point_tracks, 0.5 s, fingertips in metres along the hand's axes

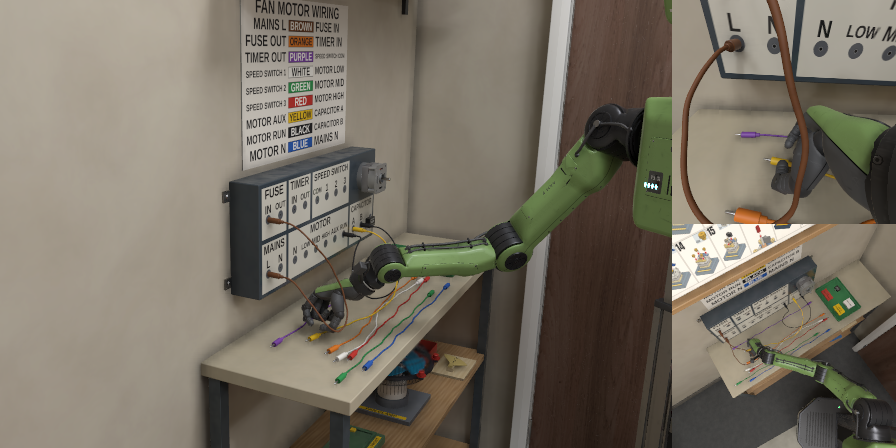R -46 237 1551, -38 92 -11, -72 -22 66, 11, tips 17 28 107, 17 66 108, 7 43 74, -10 40 66. Base. Camera 647, 2 -97 -25
0: (335.0, 279.2, 1.564)
1: (319.5, 331.3, 1.540)
2: (309.6, 326.8, 1.561)
3 thumb: (0.017, 0.028, 0.107)
4 index: (0.017, 0.066, 0.108)
5 middle: (0.007, 0.043, 0.074)
6 ring: (-0.010, 0.040, 0.066)
base: (0.000, 0.000, 0.000)

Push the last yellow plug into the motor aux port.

0: (334.6, 285.2, 1.568)
1: (319.4, 337.3, 1.545)
2: (309.4, 332.7, 1.565)
3 thumb: (0.018, 0.028, 0.107)
